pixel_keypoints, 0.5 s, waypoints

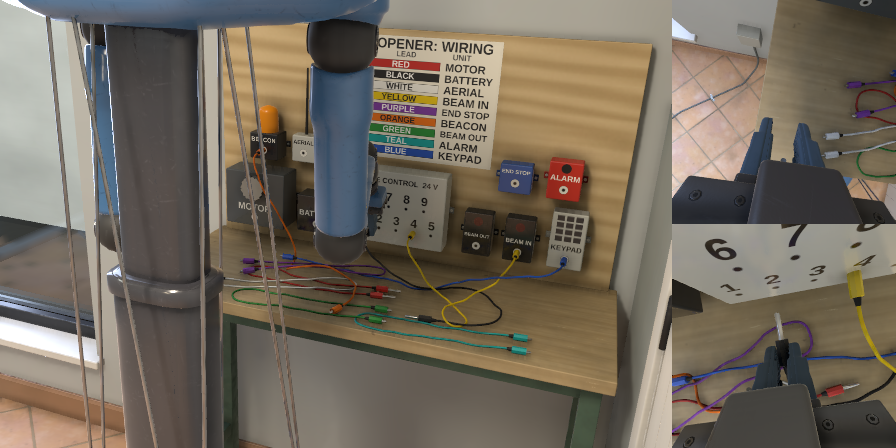R 79 10 1691, 12 73 68, 94 15 -32, 13. L -396 -63 1661, 11 75 65, 94 14 -32, 26. Base. Camera 699, 3 -94 -34

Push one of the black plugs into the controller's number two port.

R530454513530507511538509513 L320399500 B500500500
